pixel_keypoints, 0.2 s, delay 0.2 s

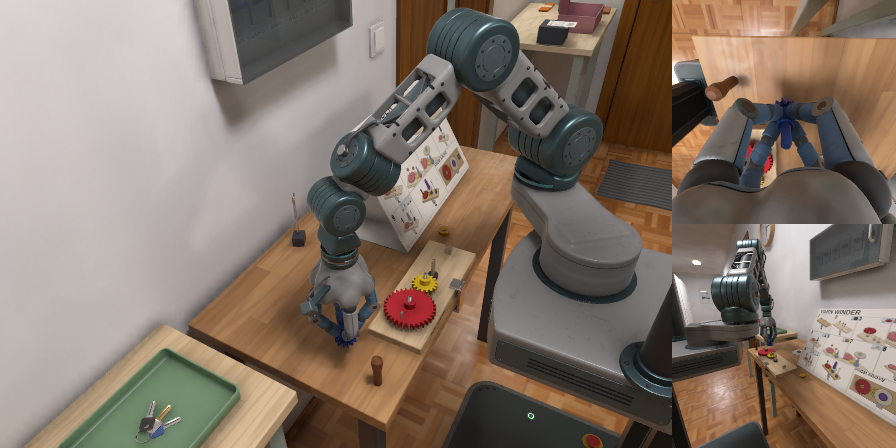R 16 182 883, 6 80 60, -25 -57 79, 15, tips 0 -15 157, 17 0 157, 0 19 157, -17 0 157. Base. Camera 1500, -7 -80 -60

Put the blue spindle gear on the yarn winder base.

R538512529542594534538583521t500515492i478500488m500477486r521500488 B500500500
